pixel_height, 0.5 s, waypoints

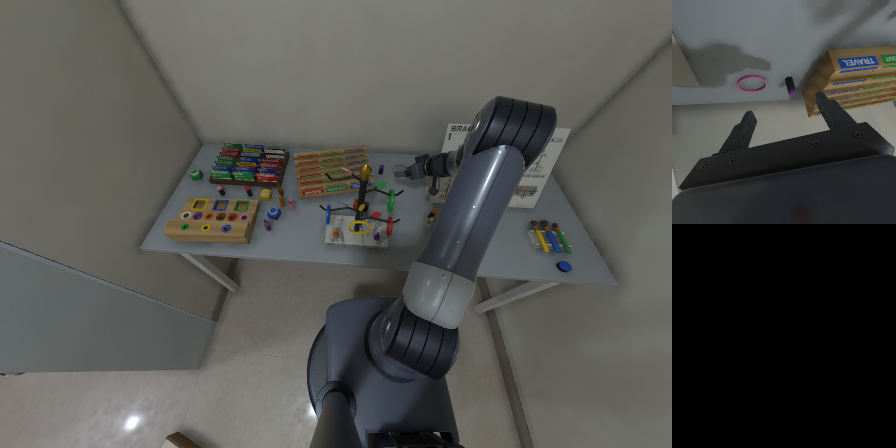R 278 625 653, -36 70 62, -86 0 -50, 87. Base. Camera 742, 0 84 54, 100 0 0

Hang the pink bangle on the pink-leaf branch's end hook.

R402159064490544495500 B500500500
